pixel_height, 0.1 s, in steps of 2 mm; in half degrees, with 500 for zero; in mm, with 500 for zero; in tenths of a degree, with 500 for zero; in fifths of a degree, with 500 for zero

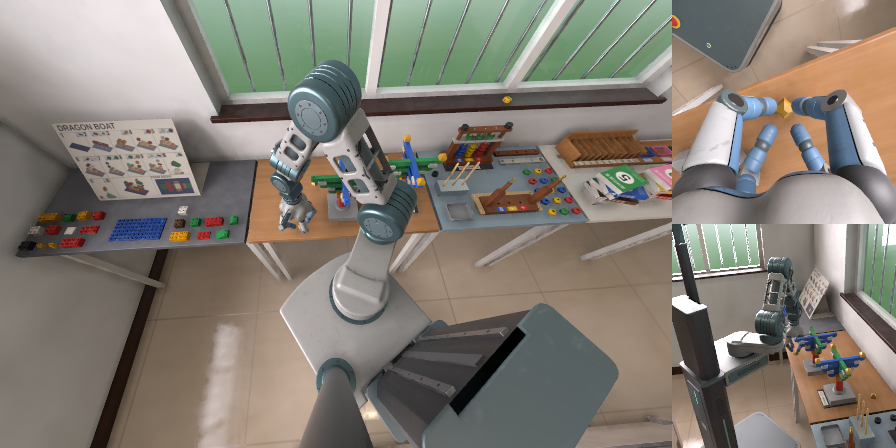R -137 744 417, 0 100 0, -46 0 89, 32, tips 0 -26 158, 26 0 157, 0 26 158, -26 0 157. Base. Head -36 61. Camera 1530, 0 88 48, 100 0 0

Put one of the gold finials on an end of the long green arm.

R300223387501498500499t500500500i500500500m500500499r499500500 B500500500
